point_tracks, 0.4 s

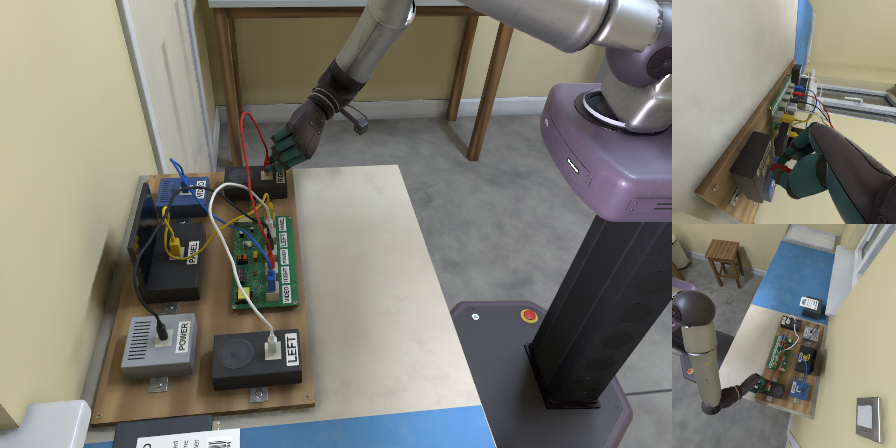R -125 -115 982, -83 48 27, 12 64 -76, 0, tips 15 36 124, 16 57 125, 6 45 63, -10 43 56, -22 42 51. Base. Camera 656, 3 -74 -68
0: (321.8, 129.7, 0.950)
1: (269.8, 160.1, 0.990)
2: (270.1, 165.8, 0.975)
3: (0.015, 0.036, 0.124)
4: (0.016, 0.057, 0.125)
5: (0.006, 0.045, 0.063)
6: (-0.010, 0.043, 0.056)
7: (-0.022, 0.042, 0.051)
base: (0.000, 0.000, 0.000)

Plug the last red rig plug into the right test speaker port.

0: (321.4, 131.8, 0.960)
1: (270.0, 163.0, 0.998)
2: (270.2, 168.3, 0.982)
3: (0.021, 0.060, 0.113)
4: (0.021, 0.033, 0.114)
